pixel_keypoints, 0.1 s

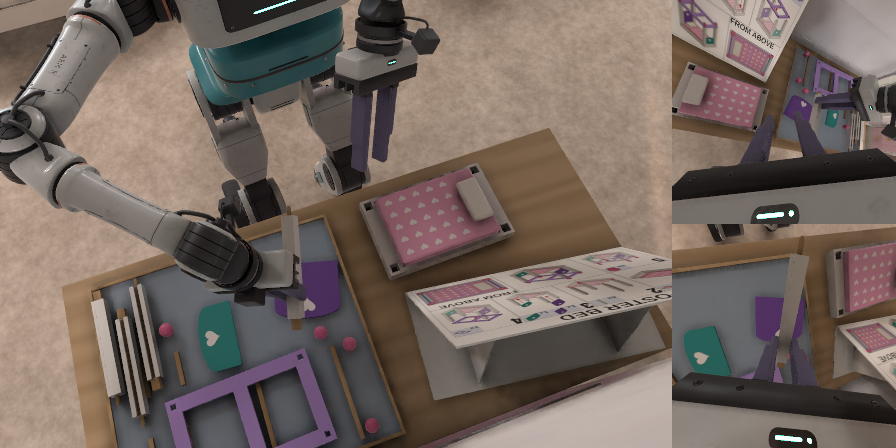R -74 114 892, 33 31 89, 94 -10 -32, 21. L 52 -103 829, -4 83 55, -68 38 -62, 38. Base. Camera 963, -1 -40 -92

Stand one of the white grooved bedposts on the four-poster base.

R438575495472582492482584497 L523284519506409493527397502 B500500500
